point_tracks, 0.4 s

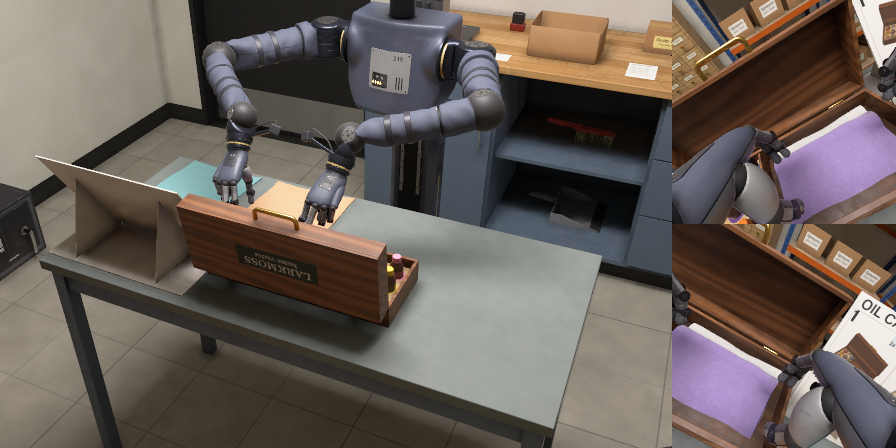R -230 -45 1782, 17 87 47, -43 49 -76, 54, tips 15 13 125, 24 81 126, 6 81 125, -10 40 66, -22 39 60. L -54 -1 1711, -15 79 60, 43 -49 76, 54, tips 15 -13 125, 24 -82 125, 6 -81 125, -10 -41 66, -21 -39 59. Base. Camera 1885, -1 -83 -56
0: (230.9, 160.9, 1.726)
1: (250.1, 197.8, 1.810)
2: (234.5, 211.9, 1.754)
3: (0.015, 0.013, 0.125)
4: (0.024, 0.081, 0.126)
5: (0.006, 0.081, 0.125)
6: (-0.010, 0.040, 0.066)
7: (-0.022, 0.039, 0.060)
10: (319.4, 181.3, 1.639)
11: (319.4, 215.2, 1.738)
12: (305.4, 230.4, 1.683)
13: (0.015, -0.013, 0.125)
14: (0.024, -0.082, 0.125)
15: (0.006, -0.081, 0.125)
16: (-0.010, -0.041, 0.066)
17: (-0.021, -0.039, 0.059)
base: (0.000, 0.000, 0.000)

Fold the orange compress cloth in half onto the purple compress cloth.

0: (237.7, 144.2, 1.785)
1: (256.2, 180.6, 1.870)
2: (240.7, 194.0, 1.813)
3: (0.015, 0.011, 0.125)
4: (0.024, 0.082, 0.125)
5: (0.006, 0.082, 0.125)
7: (-0.021, 0.039, 0.059)
10: (323.3, 163.3, 1.700)
11: (323.3, 197.0, 1.800)
12: (309.4, 211.4, 1.742)
13: (0.015, -0.011, 0.125)
14: (0.024, -0.083, 0.125)
15: (0.006, -0.082, 0.125)
17: (-0.022, -0.039, 0.059)
